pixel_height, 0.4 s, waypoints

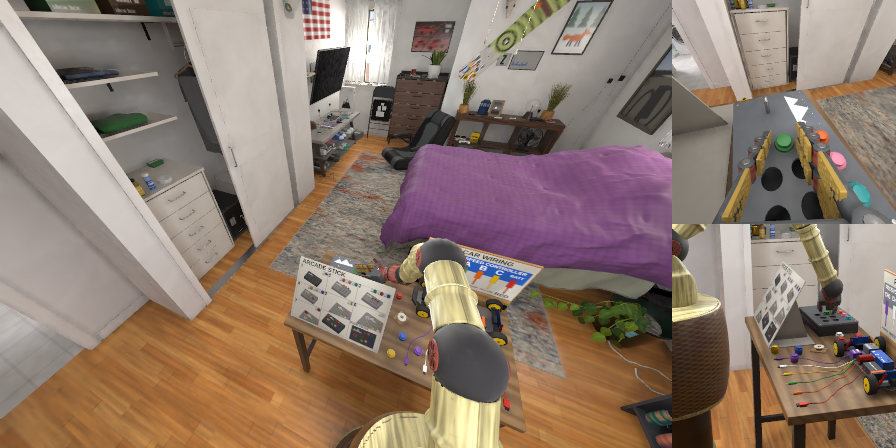R 106 936 707, -67 56 49, 59 0 81, 40. Base. Camera 1020, 0 66 76, 100 0 0

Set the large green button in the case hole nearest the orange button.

R355270099500496500501 B500500501
